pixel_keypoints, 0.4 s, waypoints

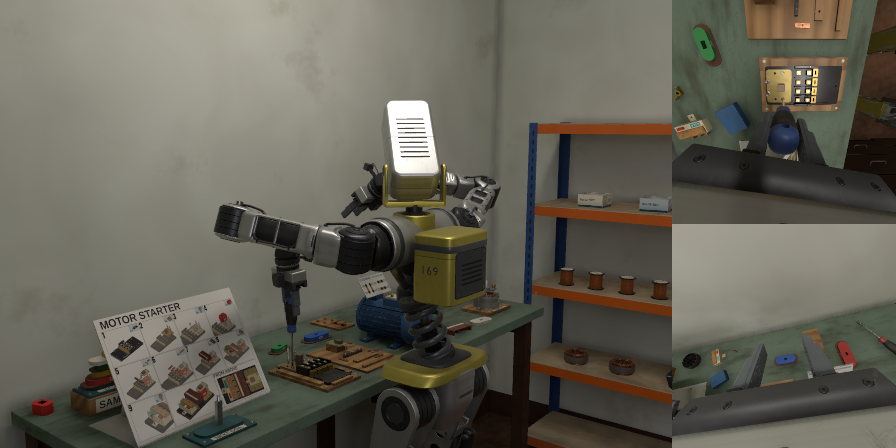R 49 -36 2286, -59 54 60, 66 -11 74, 50. L -123 240 2016, 8 98 21, 59 12 -80, 32. Base. Camera 717, 0 -99 -14

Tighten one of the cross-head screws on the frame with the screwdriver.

R538450500 L451566505453631500459625499 B500500500
